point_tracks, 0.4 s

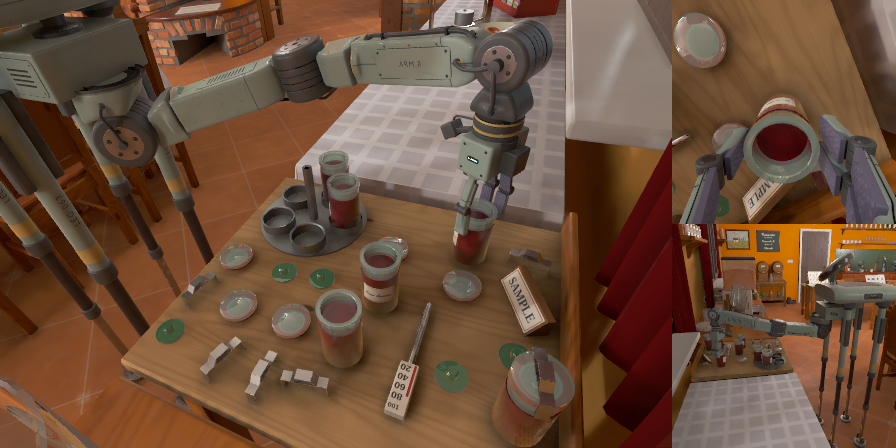R 229 -16 618, 7 75 66, 79 -44 42, 64. Base. Camera 504, -7 -75 -66
0: (490.9, 147.8, 0.539)
1: (459.5, 224.7, 0.600)
2: (492.7, 202.2, 0.635)
base: (0.000, 0.000, 0.000)

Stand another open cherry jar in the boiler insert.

0: (490.9, 147.5, 0.538)
1: (462.2, 222.5, 0.602)
2: (490.0, 203.7, 0.632)
